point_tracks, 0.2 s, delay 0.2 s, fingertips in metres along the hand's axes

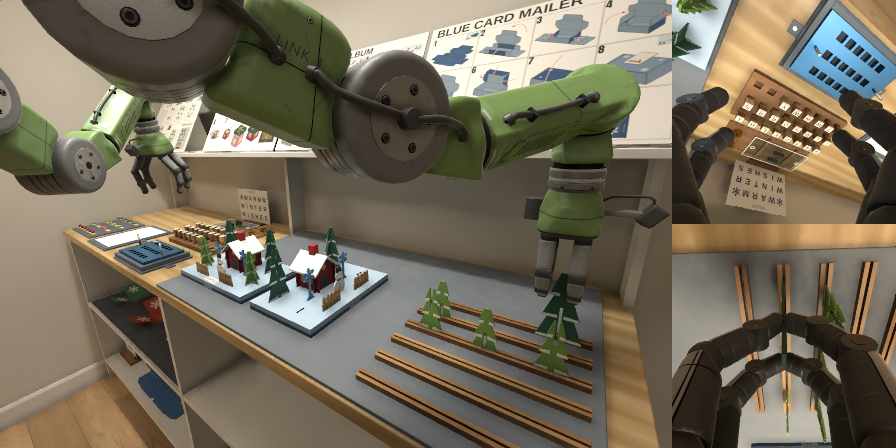R 324 97 452, 5 96 27, -62 24 -74, 0, tips 19 -6 145, 18 6 146, -18 4 146, -18 -5 145. L -475 -104 864, 5 88 47, -99 -1 11, 85, tips 18 50 147, 18 -51 146, -18 -51 146, -18 51 146. Base. Camera 348, -5 -96 -27
0: (569.7, 209.3, 0.419)
1: (557.8, 286.8, 0.459)
2: (556.5, 292.3, 0.444)
3 thumb: (0.019, -0.006, 0.145)
4 index: (0.018, 0.006, 0.146)
5 middle: (-0.018, 0.004, 0.146)
6 ring: (-0.018, -0.005, 0.145)
10: (150.7, 142.4, 0.808)
11: (147.2, 185.8, 0.870)
12: (182.3, 185.5, 0.858)
13 thumb: (0.018, 0.050, 0.147)
14 index: (0.018, -0.051, 0.146)
15 middle: (-0.018, -0.051, 0.146)
16 ring: (-0.018, 0.051, 0.146)
base: (0.000, 0.000, 0.000)

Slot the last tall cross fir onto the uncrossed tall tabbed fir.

0: (522.7, 169.8, 0.428)
1: (514.8, 249.3, 0.468)
2: (512.1, 253.5, 0.453)
3 thumb: (0.019, 0.024, 0.125)
4 index: (0.018, -0.036, 0.112)
5 middle: (-0.018, -0.036, 0.111)
6 ring: (-0.018, 0.035, 0.113)
10: (150.5, 142.4, 0.808)
11: (147.2, 185.8, 0.870)
12: (182.1, 185.5, 0.858)
